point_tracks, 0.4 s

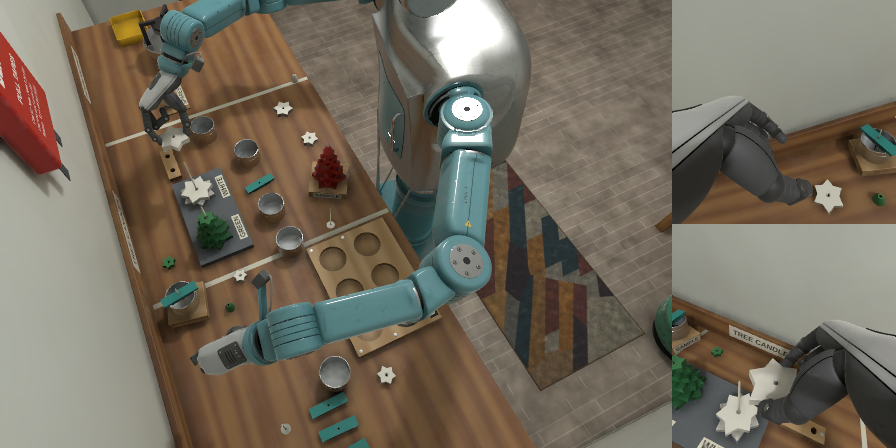R -369 -200 1058, 20 79 58, -90 38 -21, 30, tips 16 16 125, 15 76 125, 6 45 63. L -200 209 817, -24 11 96, 83 -49 26, 37, tips 15 -11 124, 15 -82 125, 7 -43 74. Base. Camera 1017, 0 -49 -87
0: (148.2, 82.7, 0.989)
1: (181.7, 130.4, 1.063)
2: (160.2, 137.9, 1.053)
3: (0.016, 0.016, 0.125)
4: (0.015, 0.076, 0.125)
5: (0.006, 0.045, 0.063)
10: (220.6, 354.3, 0.701)
11: (234.5, 334.2, 0.825)
12: (205.2, 352.3, 0.810)
13: (0.015, -0.011, 0.124)
14: (0.015, -0.082, 0.125)
15: (0.007, -0.043, 0.074)
base: (0.000, 0.000, 0.000)

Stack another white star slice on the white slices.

0: (148.2, 82.7, 0.989)
1: (178.4, 131.6, 1.061)
2: (163.6, 136.7, 1.054)
3: (0.017, 0.028, 0.123)
4: (0.016, 0.064, 0.124)
10: (229.4, 365.2, 0.764)
11: (241.3, 344.9, 0.888)
12: (214.1, 362.0, 0.873)
13: (0.016, -0.011, 0.124)
base: (0.000, 0.000, -0.001)
